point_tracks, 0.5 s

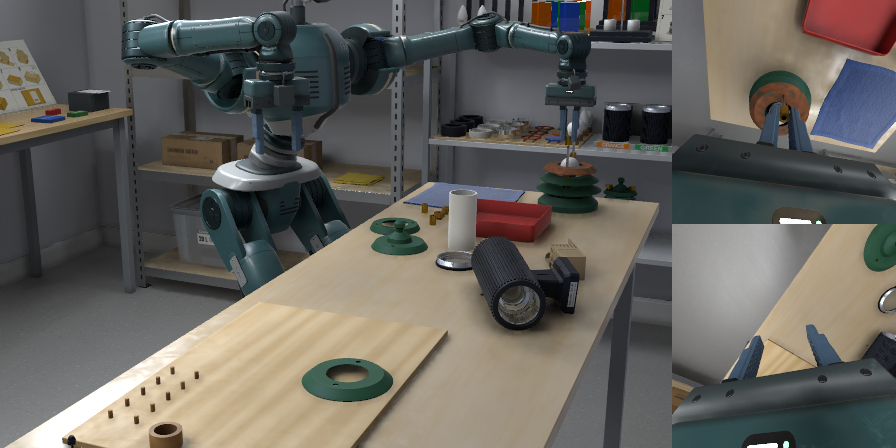R -106 -143 1672, 1 96 26, 90 -12 41, 60. L 549 -208 2158, 1 97 26, -92 -9 39, 14. Base. Camera 1311, -1 -96 -27
0: (275.5, 78.5, 1.641)
1: (256.6, 146.4, 1.656)
2: (297.5, 142.7, 1.689)
10: (570.6, 83.7, 2.128)
11: (560.5, 134.5, 2.165)
12: (575.0, 135.3, 2.152)
base: (0.000, 0.000, 0.000)

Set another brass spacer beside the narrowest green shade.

0: (275.6, 78.6, 1.641)
1: (256.6, 146.6, 1.656)
2: (297.5, 142.8, 1.689)
10: (538.5, 69.1, 2.106)
11: (531.5, 120.6, 2.143)
12: (539.8, 121.3, 2.133)
